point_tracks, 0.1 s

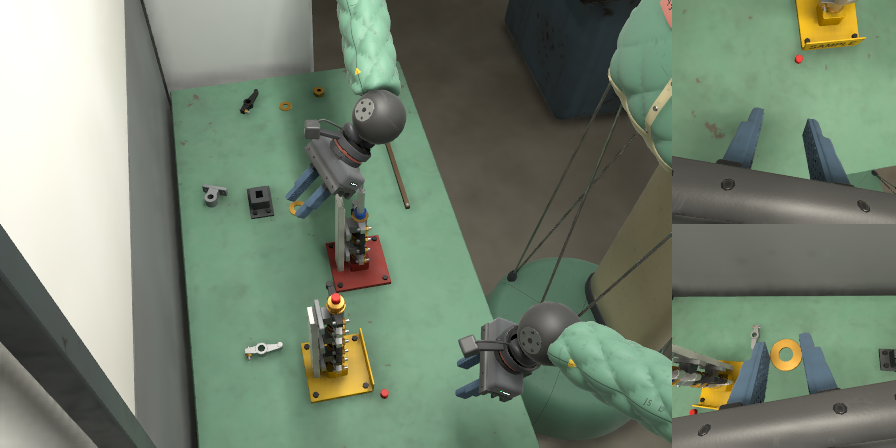R -65 -36 1185, -65 66 38, -44 -73 52, 31. L 209 248 1099, -42 47 78, 15 -81 57, 40. Base. Camera 1981, 0 -58 -82
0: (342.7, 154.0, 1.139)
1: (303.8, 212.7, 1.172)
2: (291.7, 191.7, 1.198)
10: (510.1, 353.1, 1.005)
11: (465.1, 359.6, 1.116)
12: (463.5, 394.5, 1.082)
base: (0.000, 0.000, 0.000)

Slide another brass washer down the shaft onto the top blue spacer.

0: (375.6, 135.6, 1.133)
1: (334.8, 193.6, 1.168)
2: (323.8, 175.7, 1.191)
10: (510.1, 353.2, 1.005)
11: (465.0, 359.7, 1.116)
12: (463.4, 394.6, 1.082)
